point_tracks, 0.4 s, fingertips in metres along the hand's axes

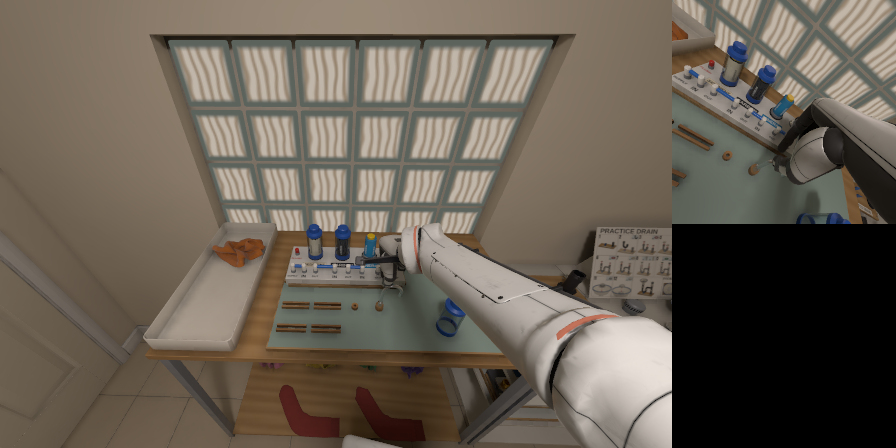R 145 158 692, 0 77 64, 4 -64 77, 0, tips 22 52 175, 23 81 177, 9 62 104, -14 57 93, -30 55 84. Base. Camera 697, 0 -81 -58
0: (390.6, 247.9, 0.616)
1: (385.0, 279.6, 0.684)
2: (384.2, 274.0, 0.700)
3 thumb: (0.022, 0.052, 0.175)
4 index: (0.023, 0.081, 0.177)
5 middle: (0.009, 0.062, 0.104)
6 ring: (-0.014, 0.057, 0.093)
7 little: (-0.030, 0.055, 0.084)
base: (0.000, 0.000, 0.000)

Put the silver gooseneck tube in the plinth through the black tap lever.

0: (390.5, 248.4, 0.617)
1: (385.2, 281.4, 0.682)
2: (384.0, 273.4, 0.704)
3 thumb: (0.022, 0.044, 0.177)
4 index: (0.022, 0.088, 0.179)
5 middle: (0.008, 0.062, 0.105)
6 ring: (-0.014, 0.057, 0.094)
7 little: (-0.030, 0.055, 0.085)
